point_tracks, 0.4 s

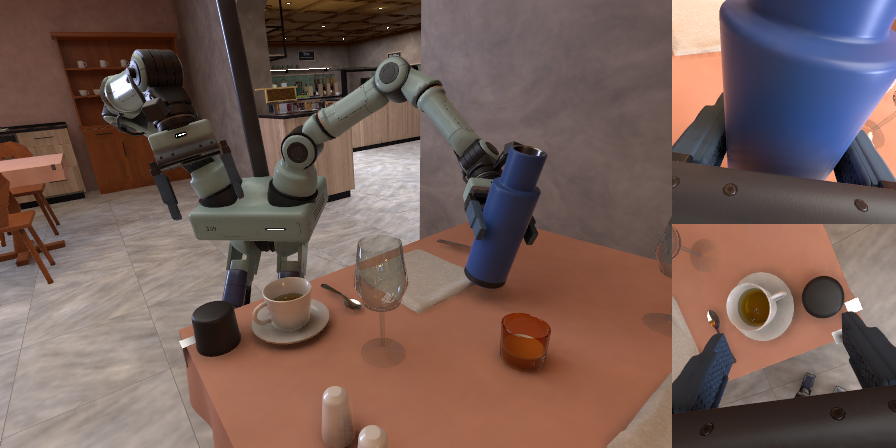R -209 -37 608, 35 93 2, -91 35 -22, 94. L 292 15 647, -8 69 -72, -100 -9 2, 77. Camera 1156, -7 -94 -34
0: (180.0, 131.2, 0.606)
1: (240.5, 189.0, 0.621)
2: (171.5, 212.5, 0.596)
10: (488.9, 188.3, 0.733)
11: (476.1, 228.8, 0.648)
12: (532.1, 234.1, 0.646)

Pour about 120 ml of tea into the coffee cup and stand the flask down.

0: (179.8, 131.1, 0.606)
1: (240.3, 188.9, 0.621)
2: (171.4, 212.4, 0.596)
10: (526.5, 200.3, 0.721)
11: (541.6, 239.4, 0.619)
12: (590.3, 234.0, 0.627)
